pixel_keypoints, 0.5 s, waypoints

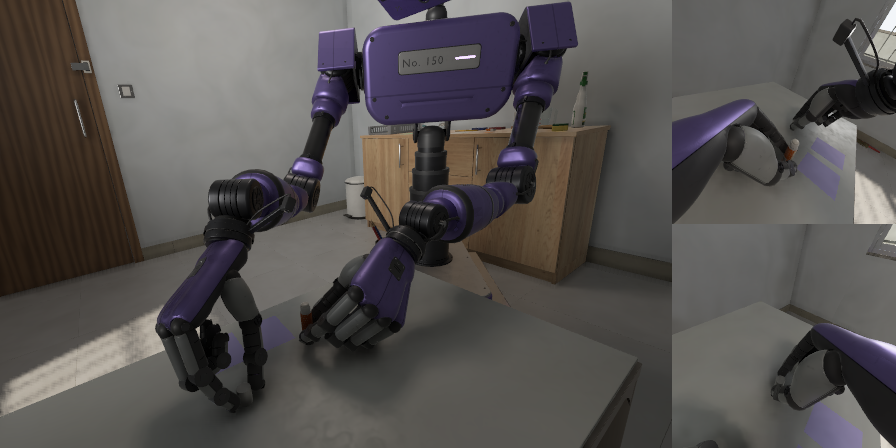R -153 262 525, 39 92 3, -61 28 -74, 8, tips 26 57 218, 29 105 220, 10 76 130, -17 70 116, -37 69 104. L -49 205 654, -74 63 23, 5 -30 95, 8, tips 27 -57 218, 27 -106 220, 11 -76 130, -18 -70 115, -37 -68 105. Camera 423, -7 -95 -30

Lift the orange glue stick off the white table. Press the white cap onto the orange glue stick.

R375639500410734495400746506t503531490i505470489m501499494r500500495l501500495 L520599500476646495474655506t503469489i506532489m500501494r500500495l501499495
